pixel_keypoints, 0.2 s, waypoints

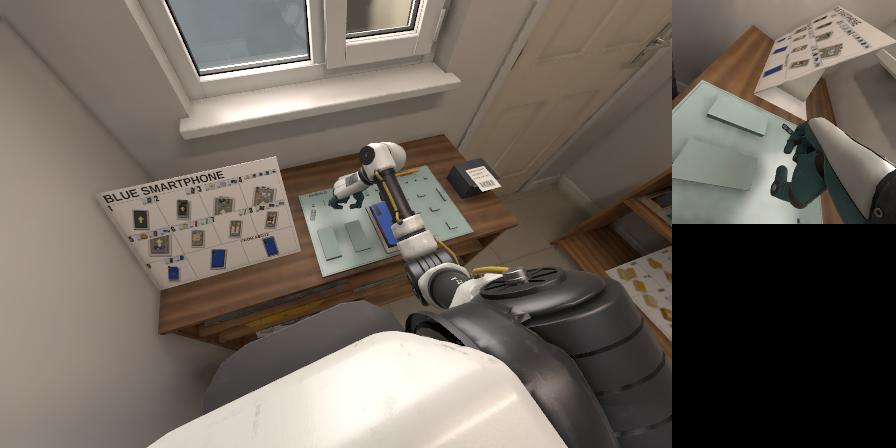R 31 -50 787, 0 53 85, -100 4 -3, 10, tips 17 29 106, 18 63 107, 6 44 73, -10 40 65, -21 39 59. Base. Camera 708, 1 -53 -85

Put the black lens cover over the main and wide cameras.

R498437501501474501495474502t500500501i499502501m500500501r500500501l500500501 B500500500
